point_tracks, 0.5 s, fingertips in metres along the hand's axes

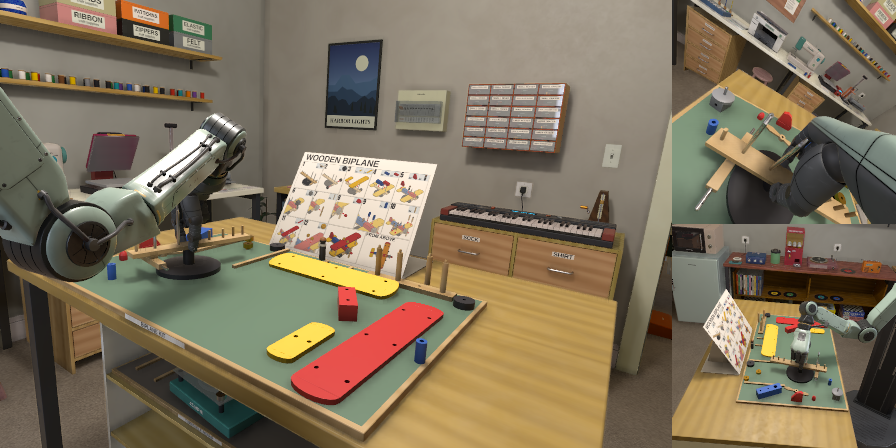R -321 37 924, -5 98 21, -66 -20 72, 12, tips 20 35 148, 23 79 150, 8 54 76, -14 52 67. Base. Camera 332, 5 -97 -22
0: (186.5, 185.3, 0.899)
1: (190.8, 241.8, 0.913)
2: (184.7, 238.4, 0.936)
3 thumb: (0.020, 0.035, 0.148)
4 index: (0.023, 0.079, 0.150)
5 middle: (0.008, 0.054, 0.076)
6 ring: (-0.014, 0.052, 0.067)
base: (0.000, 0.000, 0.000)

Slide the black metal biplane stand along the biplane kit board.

0: (202.9, 185.7, 0.852)
1: (205.5, 244.5, 0.870)
2: (201.6, 242.2, 0.885)
3 thumb: (0.025, 0.072, 0.133)
4 index: (0.027, 0.041, 0.134)
5 middle: (0.008, 0.053, 0.076)
6 ring: (-0.014, 0.051, 0.068)
base: (0.000, 0.000, -0.001)
